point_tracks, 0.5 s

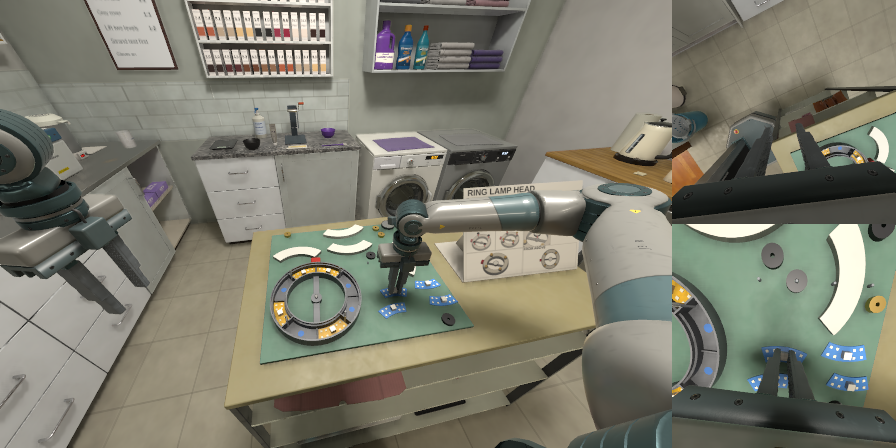R 178 195 677, 0 80 59, 100 -4 6, 13. L -370 123 397, 0 80 60, 9 -60 80, 44. Base. Camera 1427, 0 -80 -60
0: (400.9, 259.3, 0.606)
1: (388.5, 287.7, 0.676)
2: (399.3, 287.1, 0.678)
10: (80.6, 241.5, 0.326)
11: (140.4, 278.2, 0.423)
12: (110.4, 308.6, 0.372)
base: (0.000, 0.000, 0.000)

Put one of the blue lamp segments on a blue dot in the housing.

0: (402.0, 243.2, 0.572)
1: (389.2, 274.6, 0.643)
2: (399.7, 274.5, 0.644)
10: (80.8, 241.5, 0.326)
11: (140.5, 278.2, 0.423)
12: (110.5, 308.6, 0.372)
